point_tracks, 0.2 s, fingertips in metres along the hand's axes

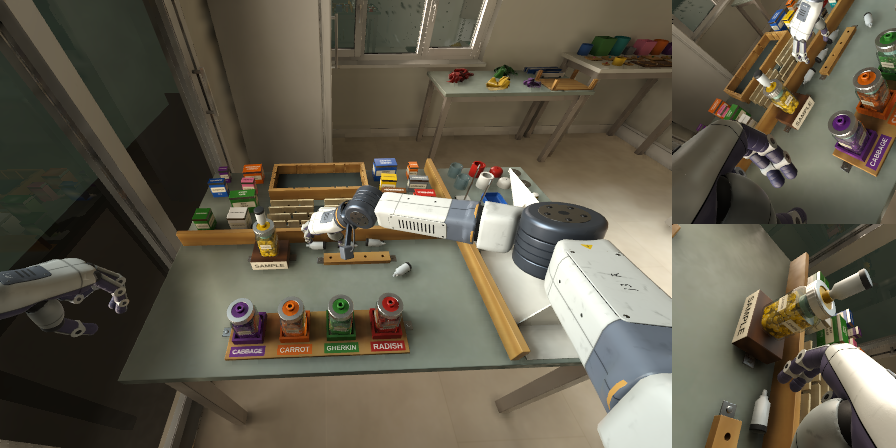R -29 47 758, 7 46 89, -97 -19 17, 74, tips 15 2 125, 24 91 126, 6 91 125, -10 41 66, -21 39 60. L -360 141 414, 0 70 72, -46 64 -62, 26, tips 15 -26 124, 23 -67 125, 6 -67 125, -10 -40 66, -21 -39 60. Base. Camera 698, 0 -70 -72
0: (319.9, 219.5, 0.651)
1: (341.0, 242.9, 0.750)
2: (309.0, 236.3, 0.766)
3 thumb: (0.015, 0.002, 0.125)
4 index: (0.024, 0.091, 0.126)
5 middle: (0.006, 0.091, 0.125)
6 ring: (-0.010, 0.041, 0.066)
7 little: (-0.021, 0.039, 0.060)
10: (40.3, 270.2, 0.328)
11: (86.4, 327.6, 0.400)
12: (116.0, 302.5, 0.428)
13 thumb: (0.015, -0.026, 0.124)
14 index: (0.023, -0.067, 0.125)
15 middle: (0.006, -0.067, 0.125)
16 ring: (-0.010, -0.040, 0.066)
17 little: (-0.021, -0.039, 0.060)
base: (0.000, 0.000, 0.000)

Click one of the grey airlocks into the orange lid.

0: (335.4, 217.2, 0.689)
1: (352.8, 236.3, 0.794)
2: (321.7, 232.1, 0.804)
3 thumb: (0.015, 0.003, 0.125)
5 middle: (0.006, 0.092, 0.125)
6 ring: (-0.010, 0.040, 0.066)
7 little: (-0.021, 0.039, 0.059)
10: (40.4, 270.1, 0.328)
11: (86.4, 327.6, 0.400)
12: (116.1, 302.4, 0.429)
16 ring: (-0.010, -0.041, 0.066)
17 little: (-0.021, -0.039, 0.059)
